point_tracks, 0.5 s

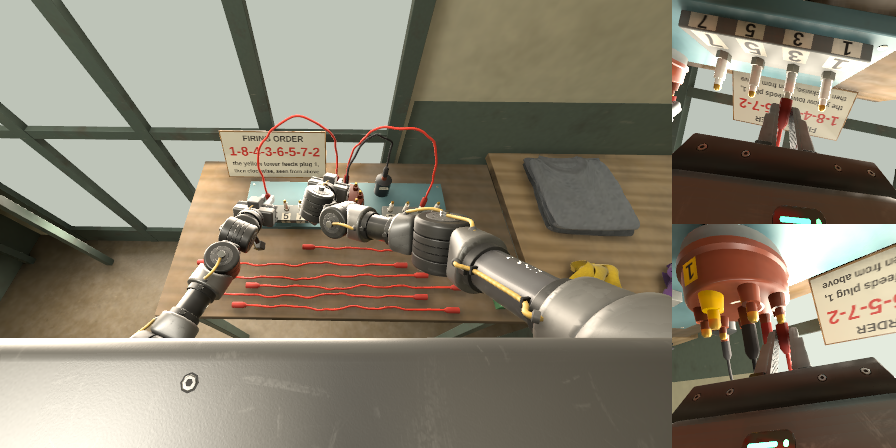R 0 -131 869, 23 -40 89, -96 -24 14, 16. L -211 -76 869, 13 -50 86, -99 -13 7, 16. Base. Head 0 60. Camera 818, 0 -50 -87
0: (325.1, 192.1, 0.762)
1: (340.7, 181.6, 0.867)
2: (329.5, 179.1, 0.871)
10: (251.6, 216.8, 0.766)
11: (260.9, 197.5, 0.870)
12: (272.2, 199.0, 0.868)
base: (0.000, 0.000, 0.000)
head: (-0.001, 1.048)

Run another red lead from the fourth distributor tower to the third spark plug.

0: (325.8, 197.9, 0.787)
1: (338.5, 186.7, 0.893)
2: (332.4, 185.3, 0.896)
10: (254.5, 221.7, 0.791)
11: (265.6, 202.9, 0.895)
12: (271.8, 203.7, 0.893)
base: (0.000, 0.000, -0.001)
